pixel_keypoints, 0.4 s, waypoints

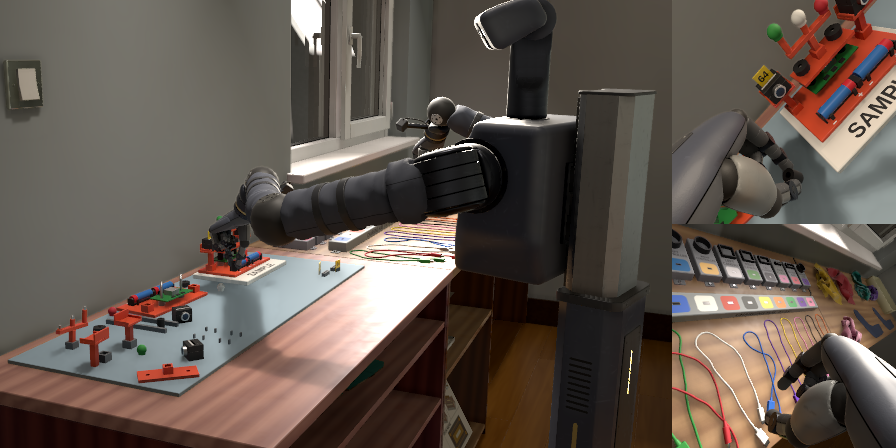R 237 -116 2186, 7 97 24, -27 -22 94, 13, tips 15 27 124, 15 66 126, 7 44 74, -10 40 66, -22 39 60. L -235 85 1862, -1 98 21, 79 14 -60, 2, tips 15 -34 124, 16 -57 125, 7 -45 63, -10 -42 56, -22 -42 51. Base. Camera 551, 2 -98 -21

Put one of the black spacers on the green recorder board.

R584369500587436502585434498t500500500i500500500m500500500r500500500l500500500 L354471458358551459353550457t503483494i503516494m500500500r500500500l500500500 B500500500
